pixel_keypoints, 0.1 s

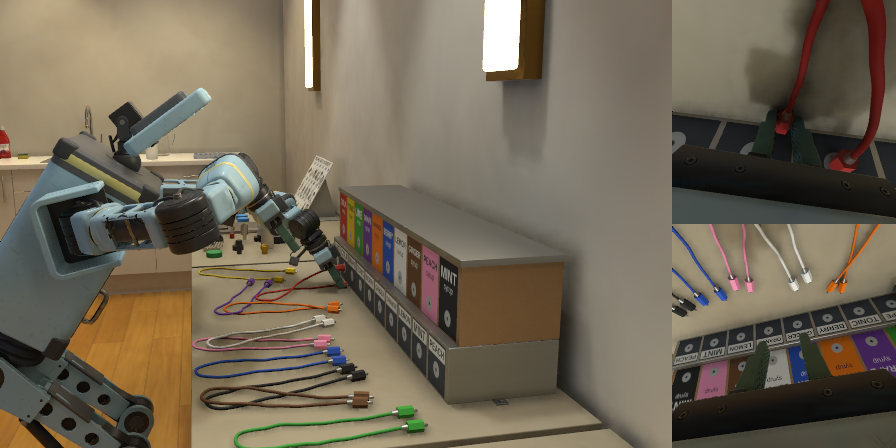R -101 47 1558, 57 78 28, -21 -18 96, 38. L 13 175 1984, 50 84 19, -6 -18 98, 19. Base. Camera 557, -1 -98 -19

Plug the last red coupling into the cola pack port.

L482533499502582495503584504 B500500500
